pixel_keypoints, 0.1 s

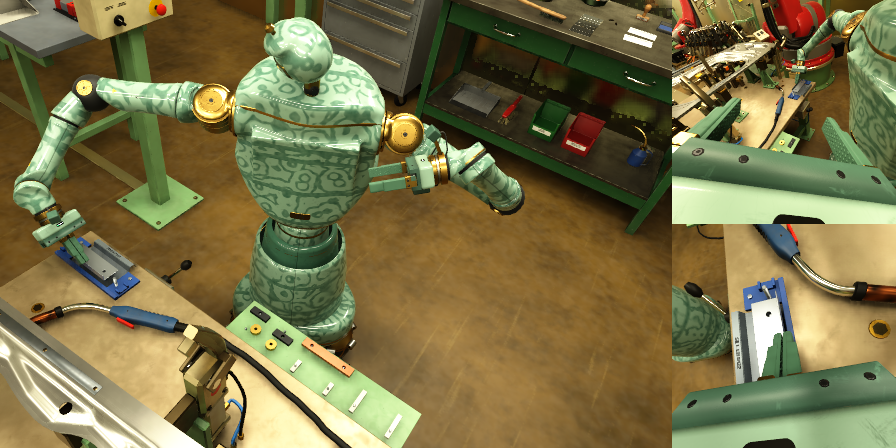R -671 91 1348, 44 84 32, -56 54 -63, 1. L 83 -97 1099, -98 15 11, 5 -35 94, 110. Base. Camera 1824, 11 -70 -70

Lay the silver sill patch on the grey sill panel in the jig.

R220494501250550499246553503 L593418500 B500500500
